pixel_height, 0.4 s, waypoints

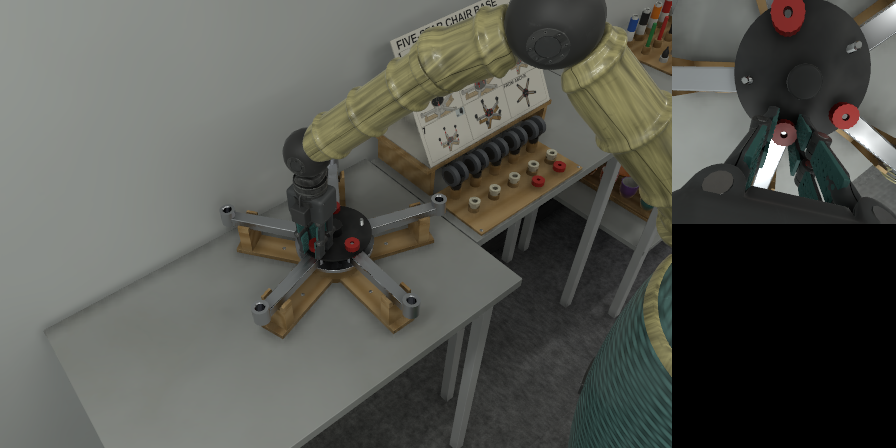R -81 920 864, 0 100 0, 85 0 -52, 24. Camera 1033, -3 71 70, 100 4 0

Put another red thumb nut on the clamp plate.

R315243109500563500491
